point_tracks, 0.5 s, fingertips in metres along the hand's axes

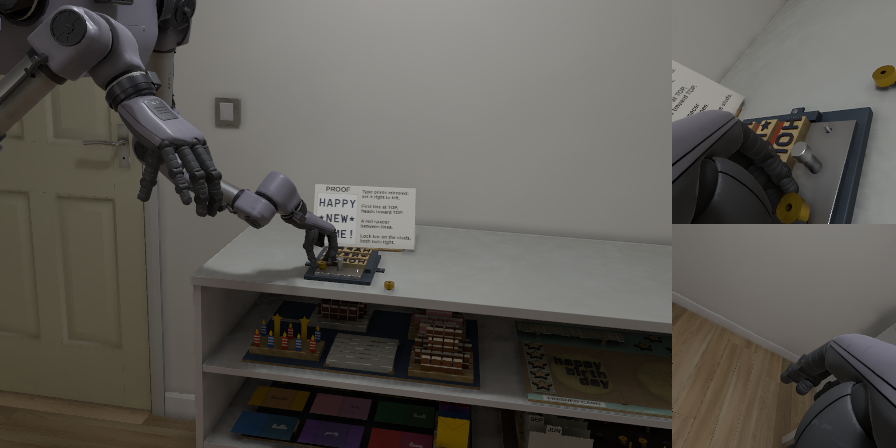R -212 -34 916, -3 96 26, 90 14 -40, 96, tips 15 -12 123, 26 105 124, 5 106 125, -16 106 122, -40 102 103. L -36 91 1653, 3 95 31, -82 21 -54, 18, tips 17 -29 124, 22 -65 126, 5 -60 125, -12 -43 56, -28 -40 51. Base. Camera 558, 4 -96 -26
0: (175.5, 107.8, 0.885)
1: (143.9, 192.5, 0.940)
2: (213.8, 203.2, 0.893)
3 thumb: (0.015, -0.012, 0.123)
4 index: (0.026, 0.105, 0.124)
5 middle: (0.005, 0.106, 0.125)
6 ring: (-0.016, 0.106, 0.122)
7 little: (-0.040, 0.102, 0.103)
10: (318.4, 213.6, 1.616)
11: (313.8, 262.5, 1.643)
12: (326.9, 258.8, 1.664)
13 thumb: (0.017, -0.029, 0.124)
14 index: (0.022, -0.065, 0.126)
15 middle: (0.005, -0.060, 0.125)
16 ring: (-0.012, -0.043, 0.056)
17 little: (-0.028, -0.040, 0.051)
base: (0.000, 0.000, 0.000)

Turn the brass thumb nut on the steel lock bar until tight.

0: (175.5, 107.6, 0.884)
1: (143.9, 192.3, 0.939)
2: (213.8, 203.0, 0.892)
10: (319.5, 213.6, 1.611)
11: (313.9, 263.6, 1.633)
12: (327.4, 257.6, 1.668)
13 thumb: (0.016, -0.025, 0.124)
14 index: (0.022, -0.069, 0.126)
15 middle: (0.005, -0.069, 0.125)
16 ring: (-0.012, -0.042, 0.061)
17 little: (-0.028, -0.039, 0.055)
